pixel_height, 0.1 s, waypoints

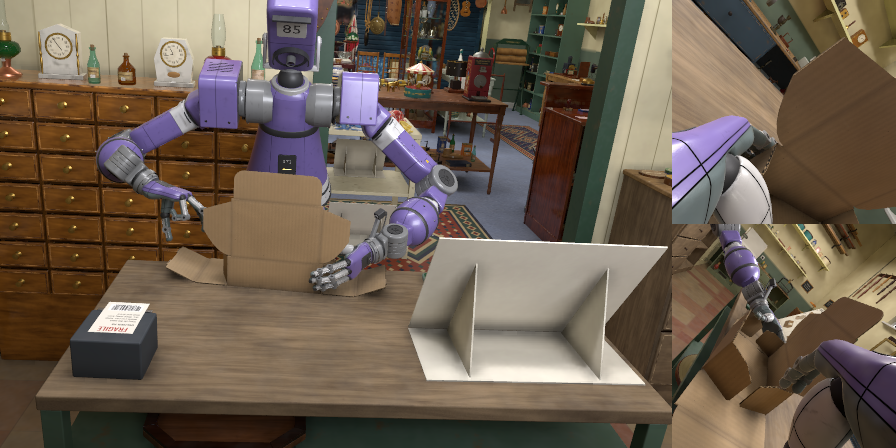R -324 529 1372, 31 91 -27, 92 -36 -16, 83, tips 15 -1 124, 24 95 126, 6 98 125, -10 40 66. L -10 567 1333, -100 10 1, 0 -18 98, 96, tips 20 26 115, 20 -113 121, 4 -113 125, -14 -118 117. Base. Camera 630, 2 33 94, 100 -7 0

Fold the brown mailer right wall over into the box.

R183233093503499496473t500517500i500487499m500484500r500500500 L314260061499500501499t496500501i499502501m500500500r500499500 B500500500
